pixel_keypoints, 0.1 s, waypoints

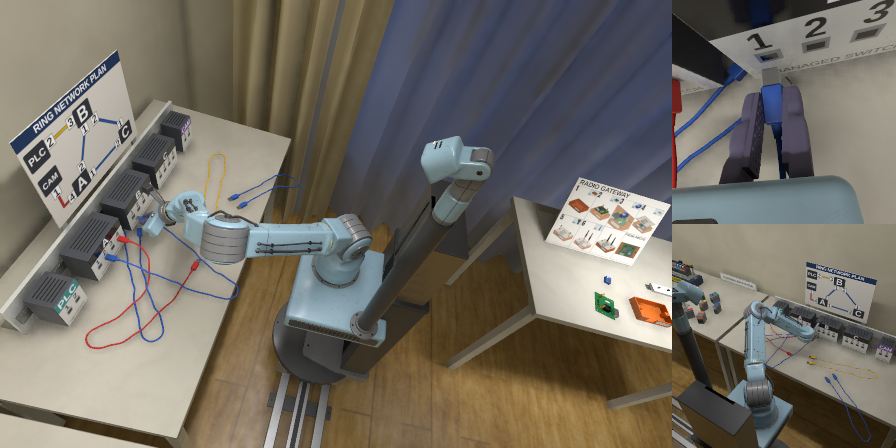R -603 -22 1187, -90 15 42, 18 -75 64, 15. Base. Camera 1105, 22 -60 -77

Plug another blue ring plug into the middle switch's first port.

R335479500308490504310484496 B500500500
